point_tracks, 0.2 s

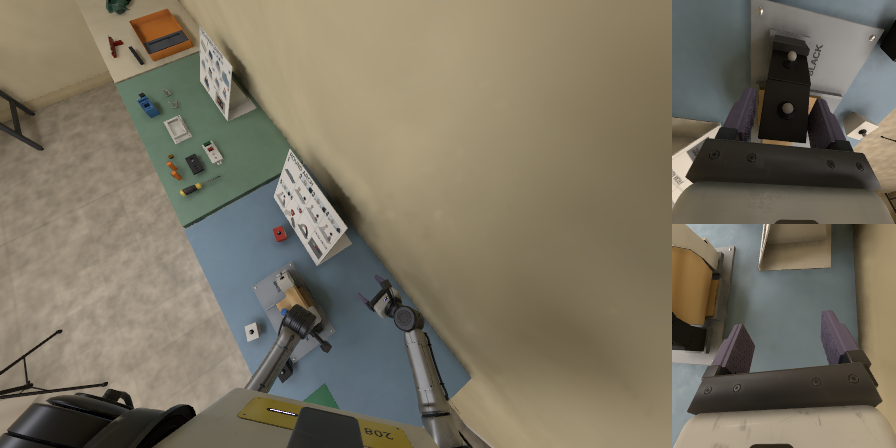R 125 235 815, -57 -33 75, 72 -64 26, 80. L -97 351 799, 3 42 91, -82 53 -21, 62. Base. Head 10 68. Camera 1803, 0 -37 -93
0: (394.7, 308.0, 0.724)
1: (359.8, 297.6, 0.801)
2: (378.5, 278.0, 0.828)
10: (302.1, 320.7, 0.690)
11: (297.9, 328.5, 0.791)
12: (317.3, 314.3, 0.808)
base: (0.000, 0.000, 0.000)
head: (0.175, 1.187)

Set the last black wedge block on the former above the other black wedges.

10: (300.9, 320.9, 0.673)
11: (294.6, 330.5, 0.772)
12: (318.8, 312.8, 0.793)
